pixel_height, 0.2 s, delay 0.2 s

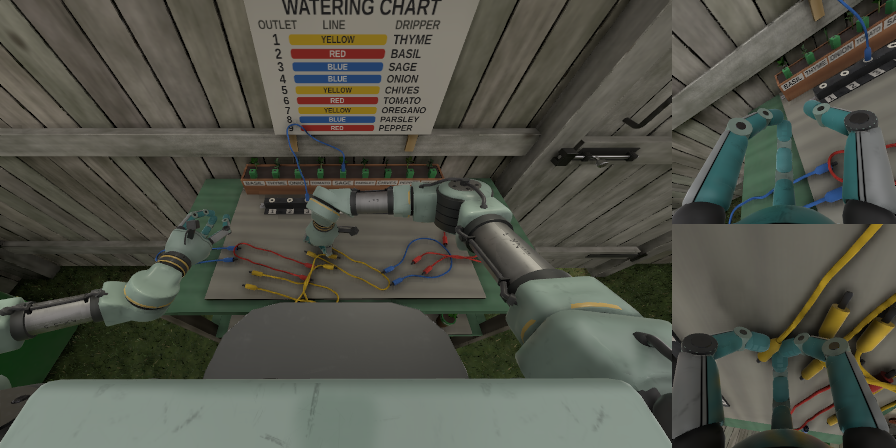R -50 624 382, -12 98 12, -50 5 -86, 7, tips 0 -25 131, 4 -1 133, -5 -2 132. L -332 474 379, 9 22 97, 100 0 -10, 17, tips 0 34 146, 8 -5 147, -6 -3 146. Base. Head 0 53. Camera 636, 0 80 60, 100 0 0

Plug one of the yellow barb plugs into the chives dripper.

R323236073505461509516t500508497i478491480m523492480 L212217162500500500499t500501499i499500499m501500500 B500500500 E500500
